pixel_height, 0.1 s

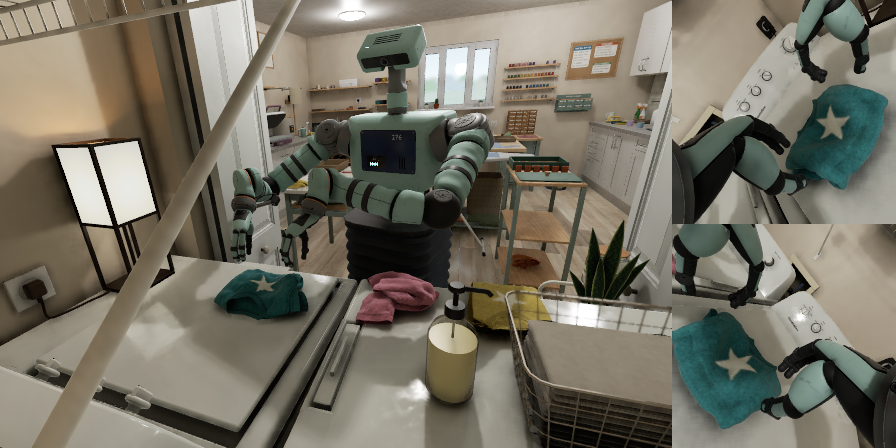R -256 356 765, -3 99 -14, -7 -14 -99, 40, tips 12 13 105, 17 65 105, 3 66 105. L -118 357 724, -5 99 -9, 61 11 79, 40, tips 13 -13 104, 18 -66 106, 3 -65 105. Base. Camera 470, -2 35 94, 100 6 0

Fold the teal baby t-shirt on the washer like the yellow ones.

R238254121504502499499t500500500i500501500m500500500 L294260119504498498501t500500500i500500500m500499500 B500500500
